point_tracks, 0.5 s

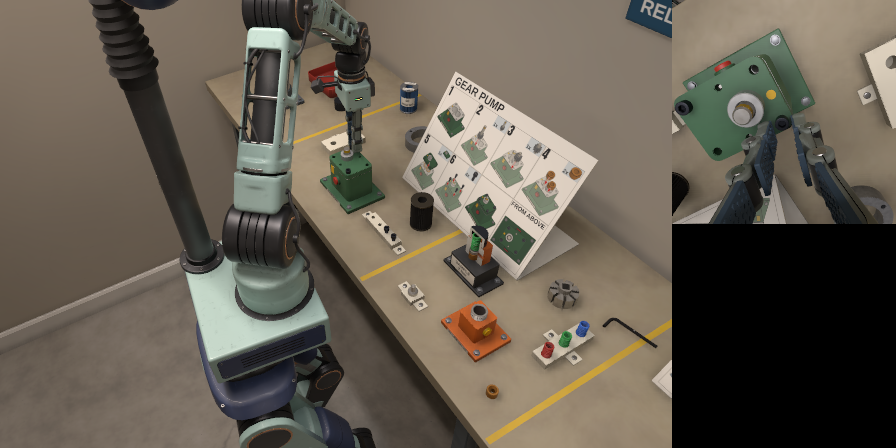R 48 -209 1369, 6 70 71, -29 -66 69, 19. Base. Camera 1805, -6 -70 -71
0: (351.9, 99.6, 1.284)
1: (356.3, 144.9, 1.355)
2: (351.5, 136.4, 1.382)
base: (0.000, 0.000, 0.000)

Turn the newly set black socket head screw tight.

0: (349.6, 98.8, 1.287)
1: (359.2, 140.6, 1.367)
2: (344.4, 138.8, 1.377)
